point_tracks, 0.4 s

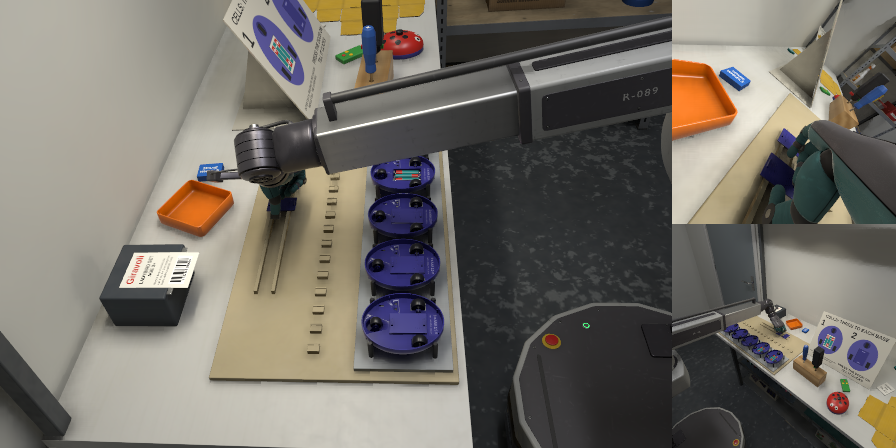R -106 -41 1146, 10 71 69, 8 -70 71, 21, tips 16 20 105, 16 76 105, 6 36 87, -8 31 78, -18 32 70. Base. Camera 778, -10 -72 -69
0: (268.2, 151.6, 1.063)
1: (277.7, 209.1, 1.132)
2: (280.9, 194.5, 1.161)
3: (0.016, 0.020, 0.105)
4: (0.016, 0.076, 0.105)
5: (0.006, 0.036, 0.087)
6: (-0.008, 0.031, 0.078)
7: (-0.018, 0.032, 0.070)
base: (0.000, 0.000, 0.000)

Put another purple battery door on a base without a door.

0: (269.1, 157.1, 1.071)
1: (278.4, 213.8, 1.140)
2: (281.5, 199.2, 1.169)
3: (0.016, 0.020, 0.106)
5: (0.006, 0.035, 0.087)
6: (-0.008, 0.031, 0.077)
7: (-0.018, 0.032, 0.071)
